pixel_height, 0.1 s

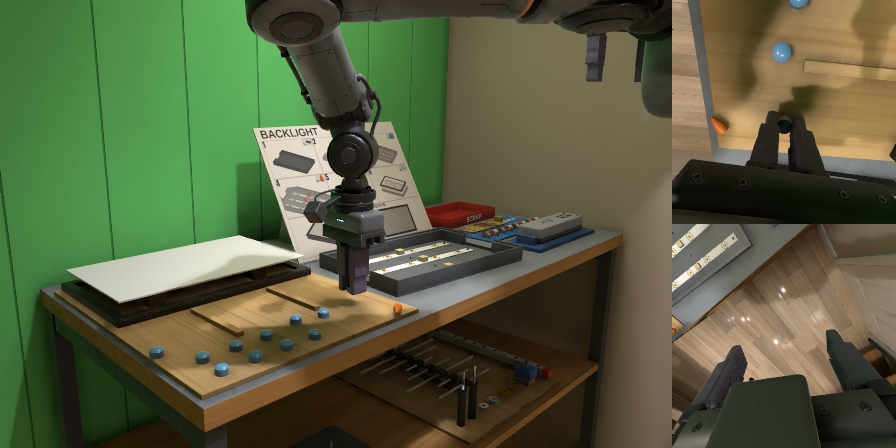R 490 -28 1040, 0 100 0, 95 0 31, 94. L 27 300 885, 0 100 0, -63 0 78, 17. Base. Camera 342, 0 22 97, 100 0 0

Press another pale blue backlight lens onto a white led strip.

R618074369 L357264061500500500484 B500500500
